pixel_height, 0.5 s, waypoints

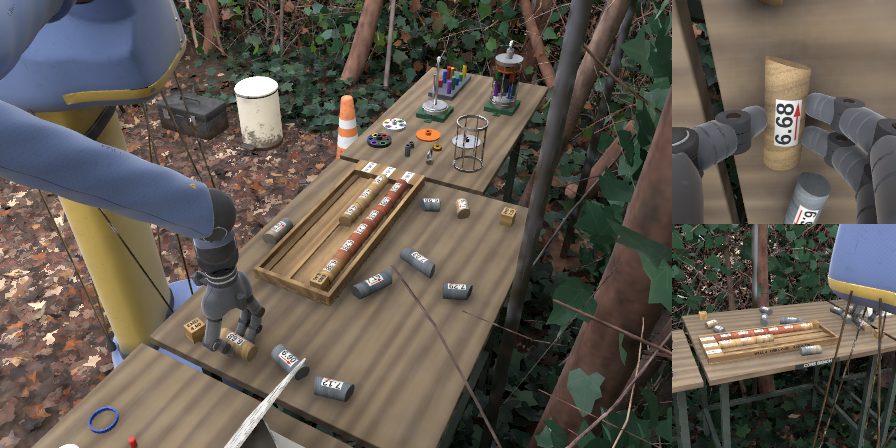R -244 918 805, 0 100 0, 60 0 80, 28, tips 0 -25 176, 15 26 178, -15 26 178. Base. Camera 953, -2 61 79, 100 4 0

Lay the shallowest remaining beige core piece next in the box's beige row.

R248294111500484500485t500527489i500479493m500479493 B500500501
